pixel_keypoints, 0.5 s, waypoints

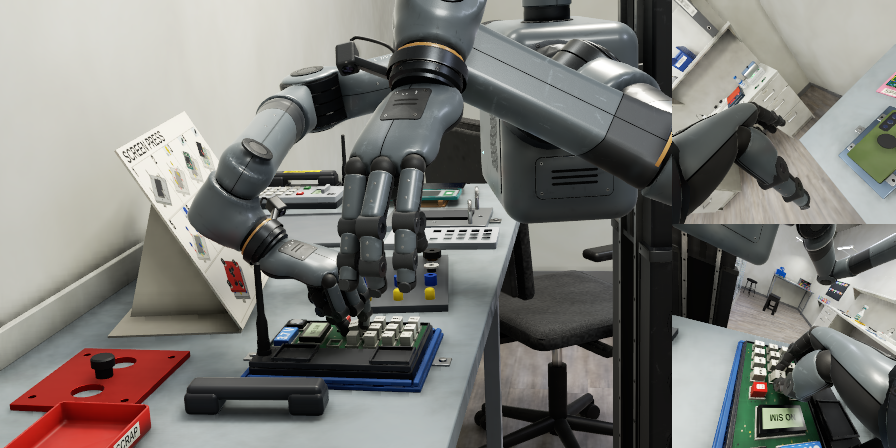R 19 126 1294, 41 88 26, 75 -16 -65, 0, tips 16 35 124, 25 59 125, 6 44 69, -13 41 62. L 45 25 811, 8 98 21, 41 -22 88, 96, tips 17 13 122, 29 -106 123, 6 -107 125, -18 -107 121. Base. Camera 460, -6 -97 -23

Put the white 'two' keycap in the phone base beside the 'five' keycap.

R474523499508647498517645501t501505499i500495499m500500500r500500500 L544321500t500500500 B500500500
